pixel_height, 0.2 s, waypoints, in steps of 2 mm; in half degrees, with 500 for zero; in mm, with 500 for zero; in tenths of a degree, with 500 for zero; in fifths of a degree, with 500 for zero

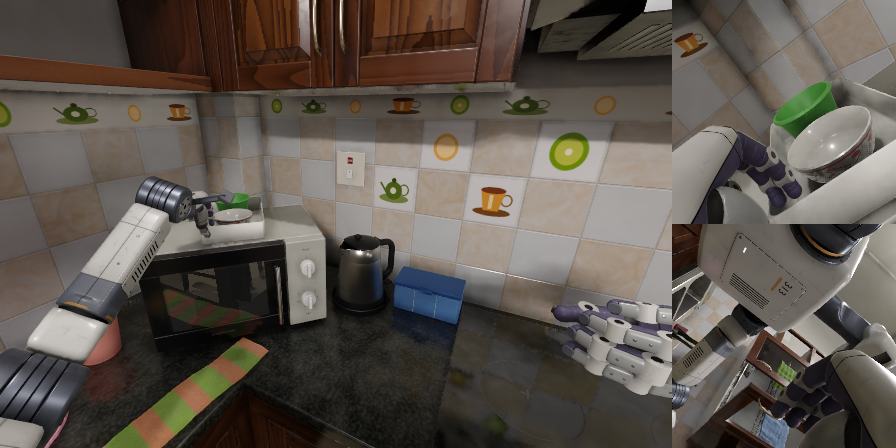R 218 186 223, -93 0 37, -37 0 -93, 28, tips 15 25 124, 21 68 126, 4 69 125, -12 69 121, -28 71 109. L -324 275 710, -5 88 47, 21 47 -86, 22, tips 15 -26 125, 24 -62 126, 7 -63 125, -10 -40 65, -21 -39 59. Base. Head 6 21. Camera 1406, 0 35 94, 100 0 0

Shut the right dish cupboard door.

R577299621500501500501t500500500i500501500m500499500r500500500l500500500 L201223575500500500496t500496500i500500500m500500500r500500501l500500500 B500500500 E499499
